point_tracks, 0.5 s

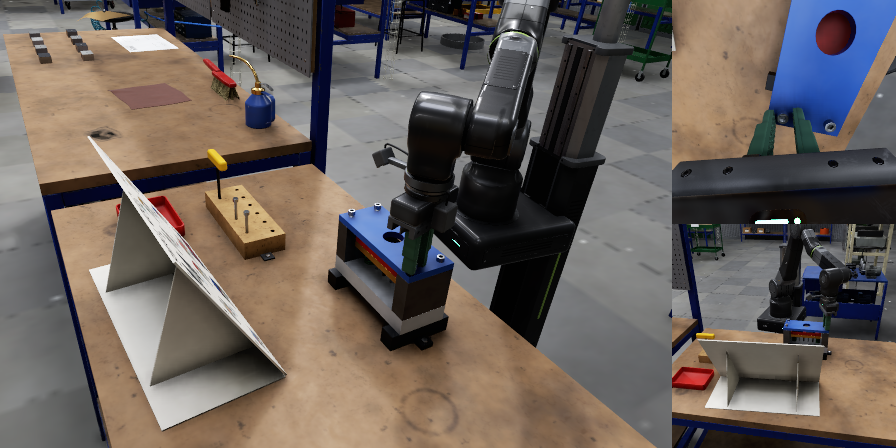R 121 58 823, -6 86 51, 66 -35 67, 19. Base. Camera 624, 6 -86 -51
0: (425.6, 191.4, 0.762)
1: (406.5, 265.7, 0.810)
2: (420.9, 255.6, 0.837)
base: (0.000, 0.000, 0.000)

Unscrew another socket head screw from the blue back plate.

0: (424.7, 191.7, 0.762)
1: (404.9, 262.0, 0.819)
2: (421.8, 259.7, 0.827)
